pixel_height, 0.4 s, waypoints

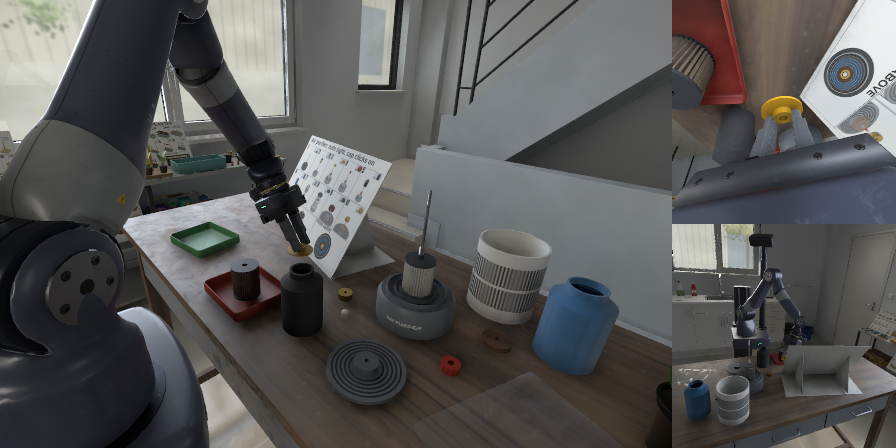R -71 338 666, 42 88 -20, 44 0 90, 24. Base. Camera 438, 1 40 92, 100 -3 0

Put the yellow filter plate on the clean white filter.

R317204220499525500477 B500500500
